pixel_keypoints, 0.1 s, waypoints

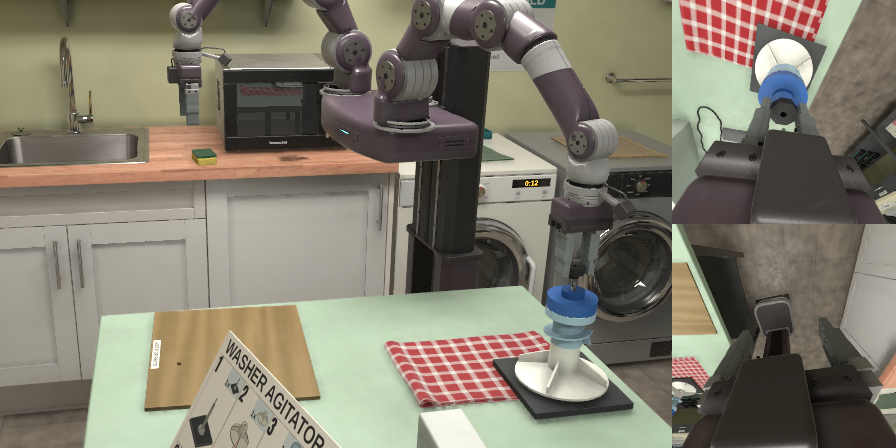R -348 -258 1894, -3 94 34, -32 -33 89, 94. L 410 74 1374, -3 94 34, 95 -8 29, 36. Base. Camera 761, 2 -94 -34

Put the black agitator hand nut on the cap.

R352260500357344500350329500 L746470497749567496725571498 B501500500
